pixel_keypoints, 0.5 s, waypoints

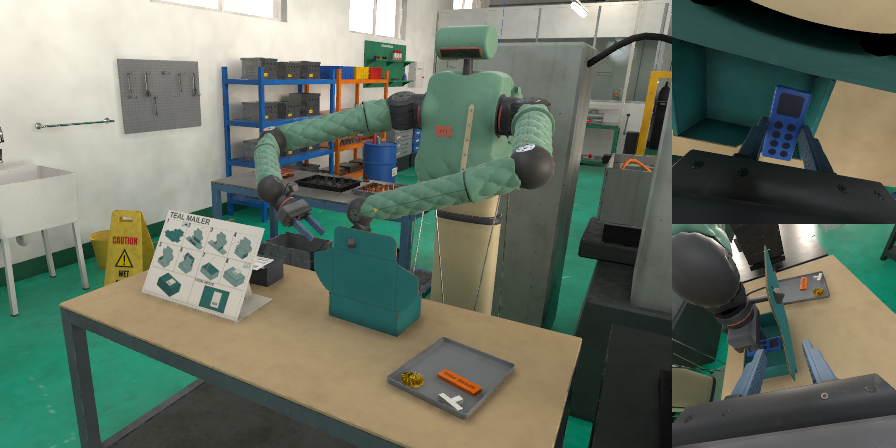R -64 30 1564, 70 67 -25, -54 27 -80, 50. L 72 162 1612, -2 96 28, -84 -17 52, 43. Base. Camera 745, 2 -96 -29

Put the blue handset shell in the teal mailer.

R453474499485508499472518499 L521561517513610515527616518 B500500500
